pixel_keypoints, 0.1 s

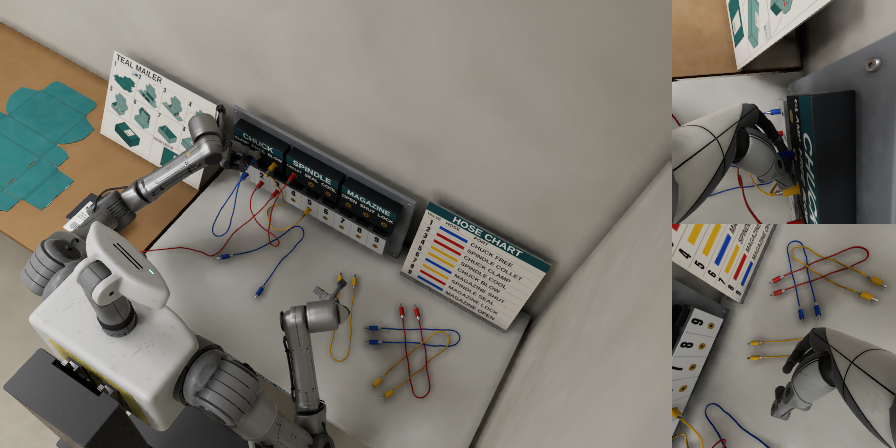R -29 199 1758, -38 -37 85, 62 58 53, 11, tips 16 31 122, 18 70 123, 7 47 80, -11 43 71. L -241 -194 1905, 85 21 48, 52 -31 -80, 0, tips 18 -38 121, 19 -61 123, 7 -48 68, -11 -47 60. Base. Camera 1715, 8 -54 -84

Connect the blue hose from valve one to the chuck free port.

R505635501486601502491607500t500500500i500500500m500500500r500500499 L385385503423399505422401501t502472486i506526482m500501500r500501500 B500500500
